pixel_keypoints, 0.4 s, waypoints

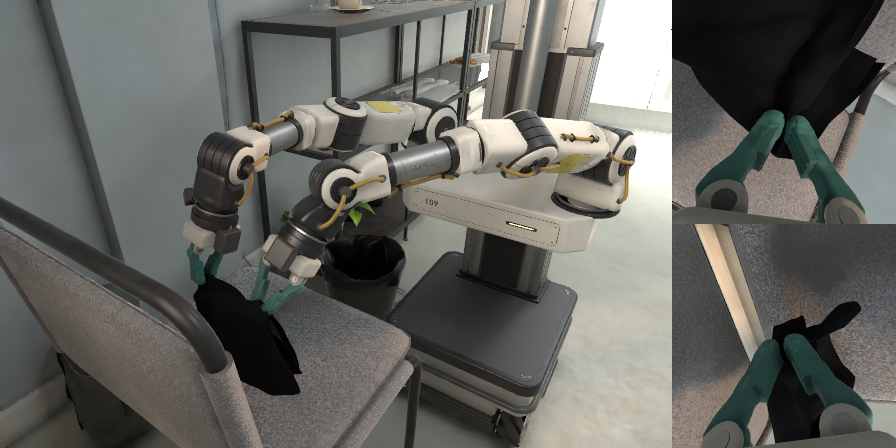R -209 79 742, -27 89 37, 57 -17 81, 2. L -101 110 664, -52 85 11, 78 53 -34, 2. Camera 1075, -2 -87 -49

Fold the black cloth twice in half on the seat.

R381471500363574503372571497 L471508500432620501423608499
